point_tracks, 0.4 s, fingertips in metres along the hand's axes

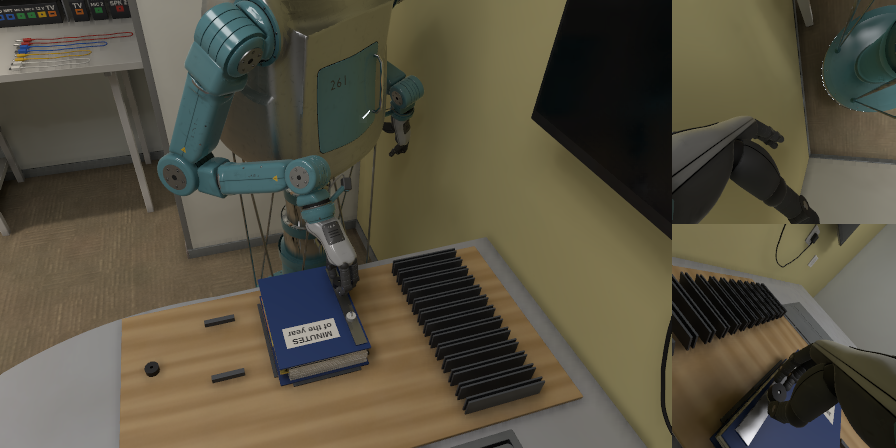R 7 111 1014, -2 75 66, 47 59 -66, 24, tips 12 26 124, 24 66 125, 5 66 125. L 136 -255 1522, -54 3 84, -63 -67 -39, 96, tips 15 12 123, 21 -106 124, 4 -106 125. Base. Camera 1592, 2 -75 -66
0: (339.9, 234.6, 0.935)
1: (333.1, 271.7, 1.028)
2: (343.7, 286.5, 0.999)
3 thumb: (0.012, 0.026, 0.124)
4 index: (0.024, 0.066, 0.125)
5 middle: (0.005, 0.066, 0.125)
10: (407.2, 130.1, 1.421)
11: (368.7, 123.1, 1.499)
12: (392.0, 151.6, 1.544)
13 thumb: (0.015, 0.012, 0.123)
14 index: (0.021, -0.106, 0.124)
15 middle: (0.004, -0.106, 0.125)
base: (0.000, 0.000, 0.000)

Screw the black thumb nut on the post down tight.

0: (340.2, 234.7, 0.934)
1: (329.1, 274.0, 1.023)
2: (348.0, 284.5, 1.003)
3 thumb: (0.014, 0.026, 0.124)
5 middle: (0.006, 0.067, 0.125)
10: (407.1, 130.0, 1.421)
11: (368.7, 123.1, 1.500)
12: (392.1, 151.6, 1.544)
